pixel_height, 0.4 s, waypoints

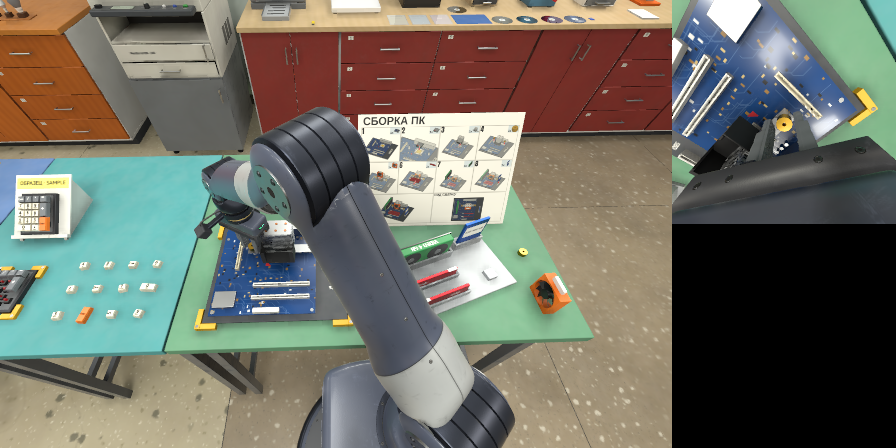R -211 630 426, 1 100 -1, -89 1 45, 29. Base. Head 0 52. Camera 688, 0 79 62, 100 0 0

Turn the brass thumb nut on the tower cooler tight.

R251244059500397501500 B500500500
